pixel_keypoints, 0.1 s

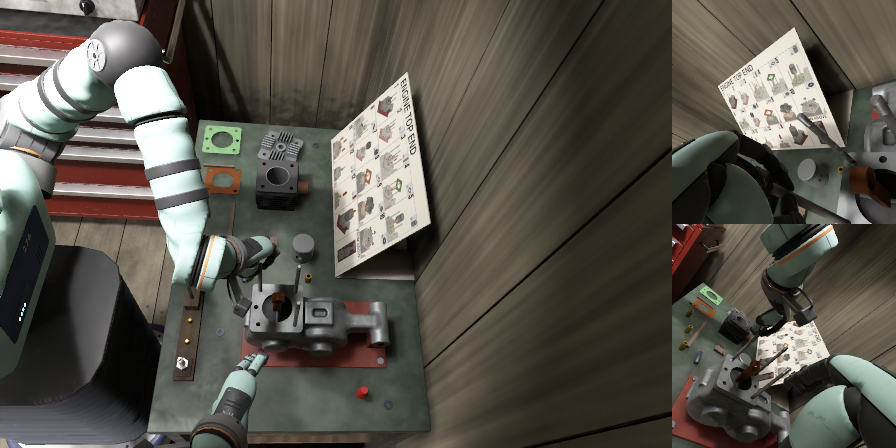R -133 240 677, -6 34 94, 37 -87 33, 81, tips 13 -10 103, 18 89 104, 3 90 105. L -135 80 845, -10 48 87, -62 65 -44, 0, tips 15 -31 90, 18 -46 92, 6 -37 56. Base. Camera 1797, 13 -51 -85

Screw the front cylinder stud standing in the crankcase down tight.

R393746501t500500500 L422518503420567503430563499t502487493i501513490m500500498 B500500500
